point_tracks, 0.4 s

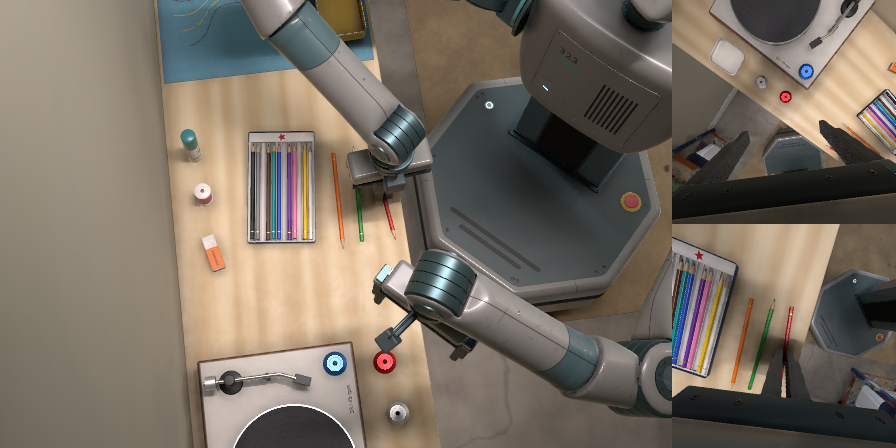R 81 -56 1617, -2 29 96, 97 -22 8, 7. L 123 148 1393, -1 29 96, -80 -58 16, 128. Camera 1545, 2 -29 -96
0: (387.1, 166.4, 1.502)
1: (374.8, 192.1, 1.616)
2: (389.7, 188.8, 1.619)
10: (426.6, 306.2, 1.278)
11: (378.0, 292.8, 1.405)
12: (458.9, 352.8, 1.381)

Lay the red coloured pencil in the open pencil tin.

0: (386.4, 162.8, 1.486)
1: (375.9, 188.8, 1.600)
2: (387.3, 185.7, 1.602)
10: (426.6, 306.2, 1.278)
11: (377.8, 292.8, 1.405)
12: (458.7, 352.8, 1.381)
